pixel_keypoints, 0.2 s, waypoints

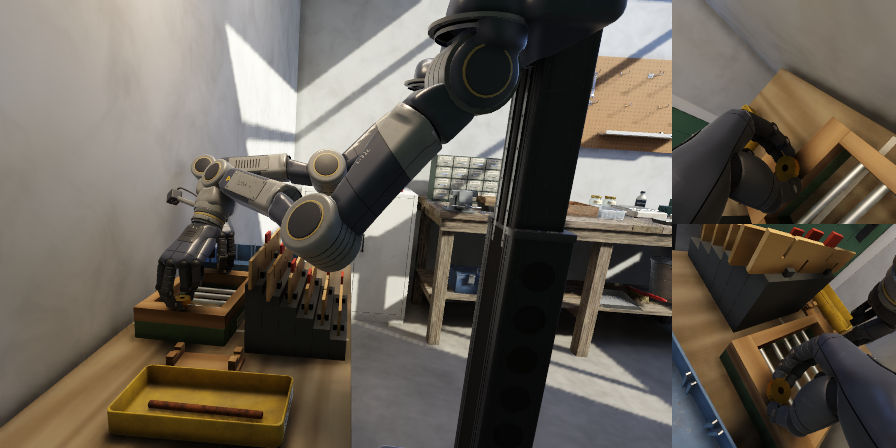R -267 95 858, -6 98 20, 46 21 -87, 23, tips 15 28 124, 24 66 126, 6 65 125, -10 40 64, -21 40 58. L -282 135 664, -6 98 21, 31 -18 93, 22, tips 16 -28 124, 23 -65 125, 6 -66 126, -10 -40 63, -21 -39 57. Base. Camera 369, 7 -98 -21

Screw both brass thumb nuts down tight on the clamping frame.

R388484500392556494385560506t502510498i499494499m500496499r500500495l500500496 L344514500354607481338610520t500491498i500505499m500506498r500500495l501499497 B500500500
